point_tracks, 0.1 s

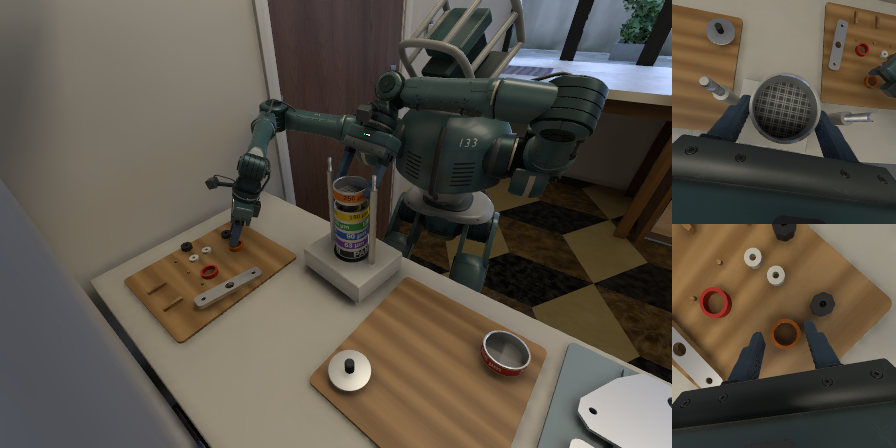R -278 31 868, -37 80 47, -23 -57 79, 50. L 38 -82 681, -38 91 17, -69 -40 60, 76. Base. Camera 573, -4 -81 -59
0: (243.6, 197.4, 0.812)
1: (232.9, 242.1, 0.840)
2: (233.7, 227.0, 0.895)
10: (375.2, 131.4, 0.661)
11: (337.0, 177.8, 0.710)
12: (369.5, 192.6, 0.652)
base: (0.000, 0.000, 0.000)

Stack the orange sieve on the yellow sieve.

0: (243.5, 198.5, 0.813)
1: (232.8, 243.1, 0.842)
2: (233.5, 227.9, 0.897)
10: (375.2, 133.3, 0.663)
11: (338.3, 180.0, 0.710)
12: (368.0, 193.7, 0.657)
